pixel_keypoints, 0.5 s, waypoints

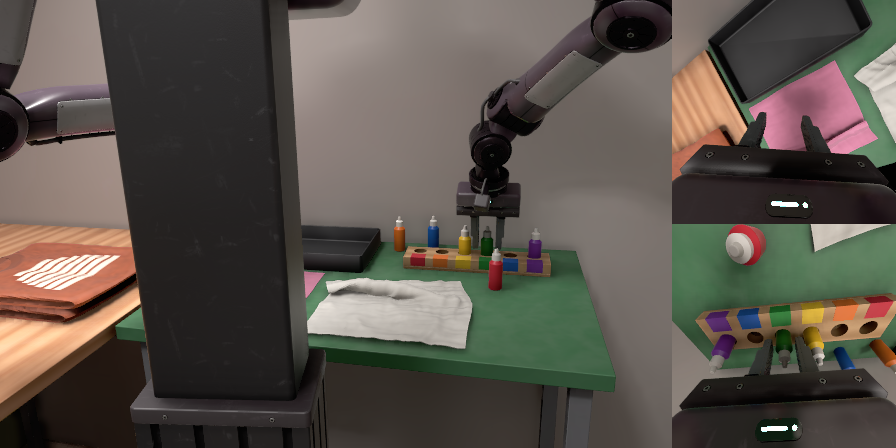R 291 33 1121, 12 82 56, -96 -4 28, 31. L -170 -28 1067, 7 80 59, 64 41 -64, 50. Base. Camera 416, -4 -96 -29

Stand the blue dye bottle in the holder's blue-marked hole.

R647409494660492494632490494 L395390500 B500500500
